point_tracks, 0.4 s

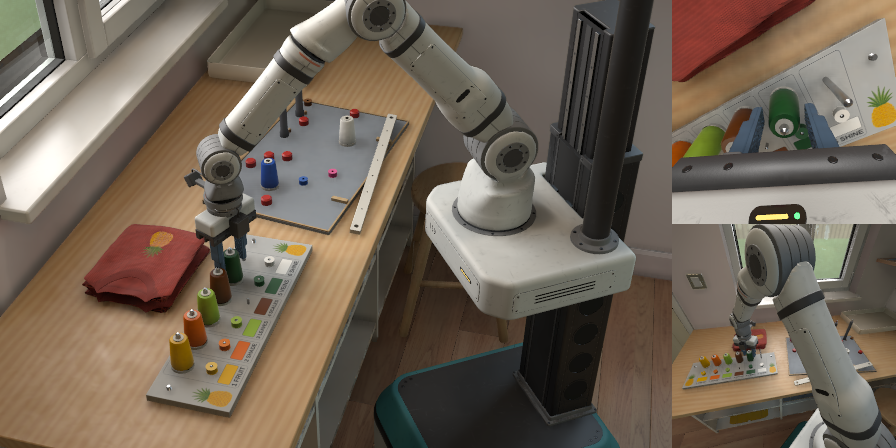R -198 66 1778, 2 80 60, 63 -48 61, 45. Base. Camera 1176, -2 -80 -60
0: (223.5, 206.4, 1.706)
1: (217.2, 266.8, 1.758)
2: (241.5, 249.5, 1.798)
base: (0.000, 0.000, 0.000)

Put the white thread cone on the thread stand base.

0: (223.2, 192.7, 1.692)
1: (216.5, 254.3, 1.743)
2: (240.6, 237.3, 1.784)
